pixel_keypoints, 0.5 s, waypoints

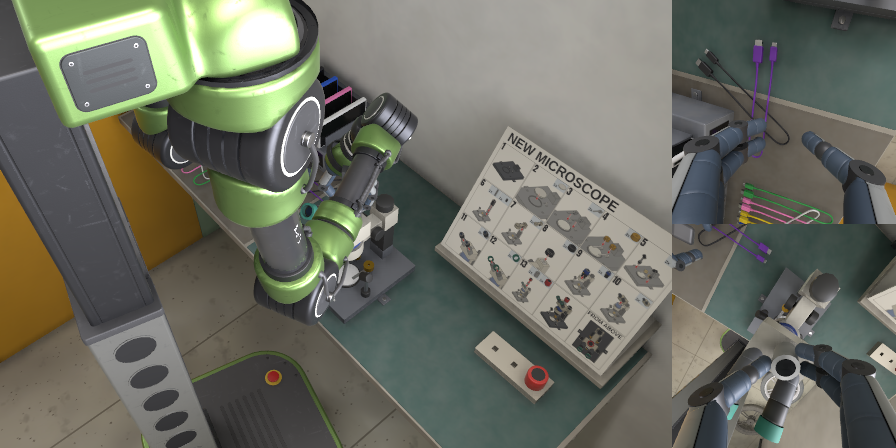R 26 -46 1315, 2 62 79, 99 11 -11, 26, tips 0 -22 145, 12 20 146, -12 23 147. L -94 -111 1584, 12 51 85, -65 69 -32, 38, tips 0 28 146, 12 -27 146, -12 -27 147. Base. Camera 1991, 0 -63 -78

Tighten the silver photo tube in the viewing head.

R512401500506462500519466500t500507498i500494498m500493498 L451385500453440501467419499t500500500i500500500m500500500
